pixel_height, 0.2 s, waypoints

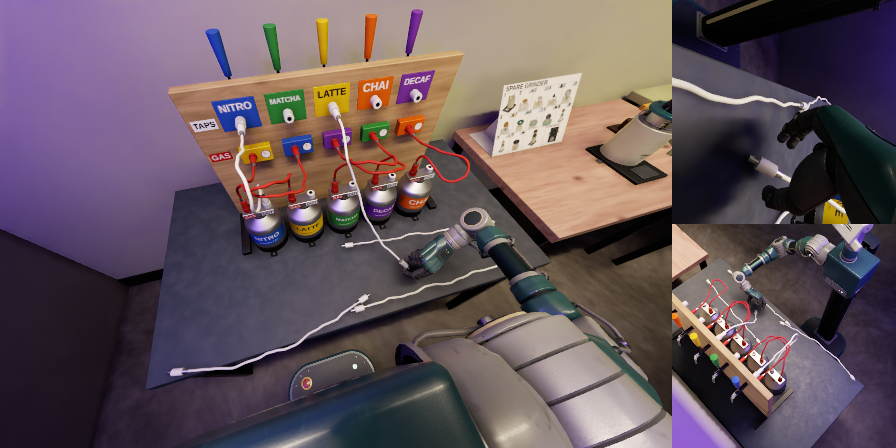R 240 672 299, -51 81 30, -49 1 -87, 54, tips 15 12 124, 23 81 125, 7 81 125, -10 40 66, -21 39 60. Base. Head -16 56. Camera 721, 0 83 56, 100 0 0

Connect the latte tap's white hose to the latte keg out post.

R406262034502499503484t500510500i500492500m500493500r500500500l500501500 B500500500
